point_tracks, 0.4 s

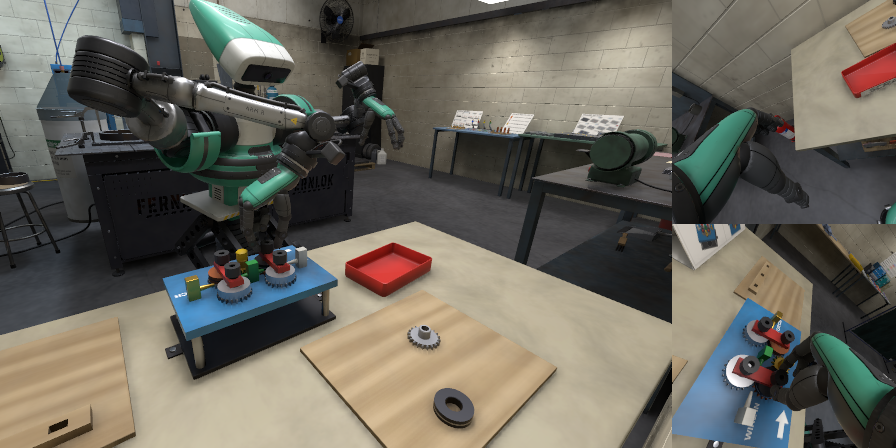R -124 34 582, -3 93 37, -89 14 -43, 11, tips 15 28 125, 15 65 126, 6 44 74, -10 40 66, -21 39 59. L 130 -245 996, -2 93 36, -83 -22 51, 96, tips 15 12 123, 21 -106 124, 4 -106 125, -13 -107 122, -28 -104 102. Base. Camera 383, 3 -93 -36
0: (261.9, 176.1, 0.537)
1: (273.9, 240.8, 0.588)
2: (256.7, 243.7, 0.575)
3: (0.015, 0.028, 0.125)
4: (0.015, 0.065, 0.126)
5: (0.006, 0.044, 0.074)
6: (-0.010, 0.040, 0.066)
7: (-0.021, 0.039, 0.059)
10: (380.7, 100.5, 0.953)
11: (361.1, 140.8, 1.026)
12: (395.4, 144.3, 0.967)
13: (0.015, 0.012, 0.123)
14: (0.021, -0.106, 0.124)
15: (0.004, -0.106, 0.125)
16: (-0.013, -0.107, 0.122)
17: (-0.028, -0.104, 0.102)
base: (0.000, 0.000, 0.000)

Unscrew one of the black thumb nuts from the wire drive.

0: (261.7, 176.1, 0.537)
1: (270.6, 241.4, 0.586)
2: (259.6, 243.2, 0.577)
3: (0.016, 0.043, 0.121)
4: (0.016, 0.051, 0.123)
5: (0.006, 0.044, 0.071)
6: (-0.010, 0.040, 0.063)
7: (-0.021, 0.040, 0.057)
10: (380.6, 100.5, 0.953)
11: (361.1, 140.8, 1.026)
12: (395.4, 144.3, 0.967)
